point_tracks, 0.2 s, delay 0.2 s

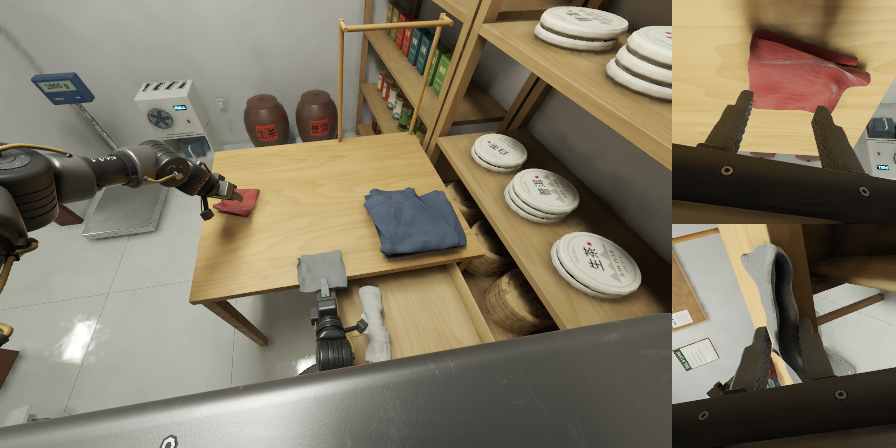R -34 181 717, -14 -55 82, 5 82 56, 26. L -350 -89 819, 8 14 99, -99 -13 10, 56. Base. Head -9 54. Camera 1503, 0 -58 -81
0: (328.1, 321.6, 0.618)
1: (322.9, 279.7, 0.704)
2: (324.0, 290.5, 0.730)
10: (208.5, 185.9, 0.700)
11: (218.8, 194.8, 0.822)
12: (240.4, 197.6, 0.815)
base: (0.000, 0.000, 0.000)
head: (-0.149, 0.949)

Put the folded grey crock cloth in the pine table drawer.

0: (328.0, 321.9, 0.609)
1: (322.6, 278.9, 0.693)
2: (323.9, 290.4, 0.721)
10: (208.5, 185.9, 0.700)
11: (218.8, 194.8, 0.823)
12: (240.4, 197.6, 0.815)
head: (-0.151, 0.949)
